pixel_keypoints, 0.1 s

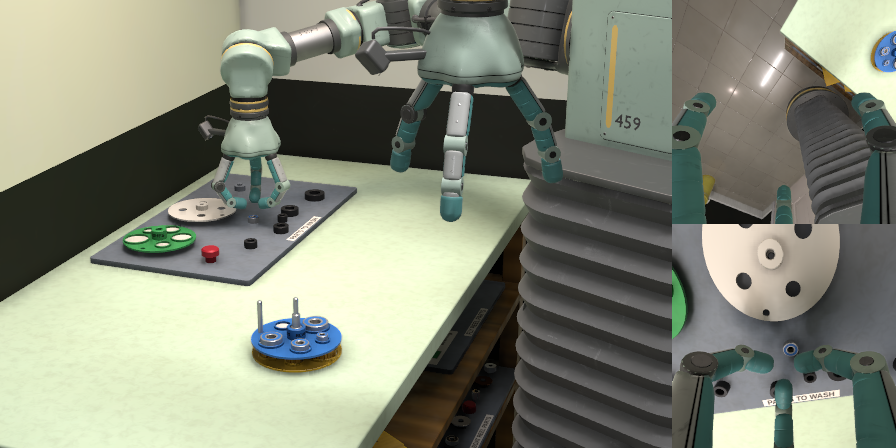R -133 -29 1799, 2 94 34, 89 -17 43, 23, tips 0 -20 132, 17 10 132, -17 9 132. L 119 -43 1010, 1 94 34, -70 -24 68, 142, tips 0 82 147, 71 -41 147, -71 -41 147. Base. Camera 1430, -1 -94 -34

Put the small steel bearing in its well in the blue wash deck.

R413363506404473506428467506t500500500i500500500m500500500 L633232500 B500500500
